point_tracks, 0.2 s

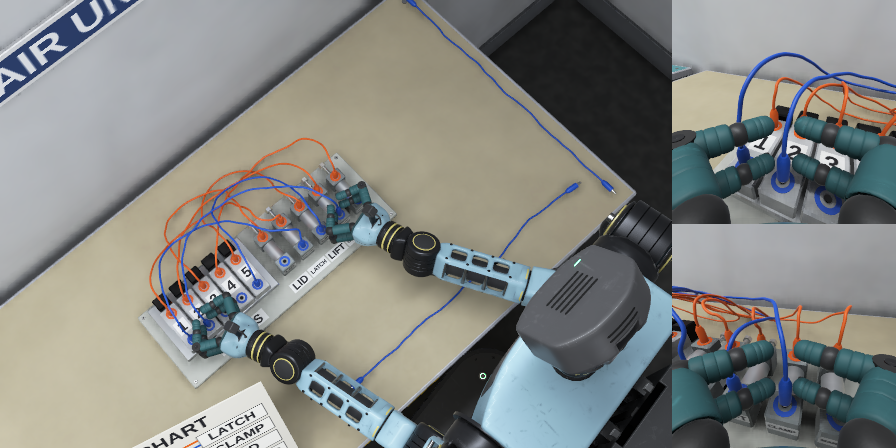R -11 -43 1725, -80 -46 38, 57 -78 25, 14, tips 19 -15 109, 19 15 109, -19 15 109, -19 -15 109. L -273 180 1661, -87 -35 34, 45 -85 27, 14, tips 19 15 109, 19 -15 109, -19 -15 109, -19 15 109. Base. Camera 1703, -4 -33 -94
0: (377.8, 229.1, 1.679)
1: (324.6, 208.2, 1.721)
2: (334.2, 195.1, 1.729)
3: (0.019, -0.015, 0.109)
4: (0.019, 0.015, 0.109)
5: (-0.019, 0.015, 0.109)
6: (-0.019, -0.015, 0.109)
10: (246.8, 339.3, 1.619)
11: (199.8, 307.4, 1.665)
12: (191.3, 322.7, 1.656)
13: (0.019, 0.015, 0.109)
14: (0.019, -0.015, 0.109)
15: (-0.019, -0.015, 0.109)
16: (-0.019, 0.015, 0.109)
base: (0.000, 0.000, 0.000)

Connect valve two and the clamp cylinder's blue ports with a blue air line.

0: (377.8, 229.2, 1.680)
1: (324.5, 208.3, 1.721)
2: (334.3, 195.1, 1.730)
5: (-0.019, 0.016, 0.109)
10: (246.9, 339.3, 1.620)
11: (200.0, 307.4, 1.666)
12: (191.4, 322.8, 1.656)
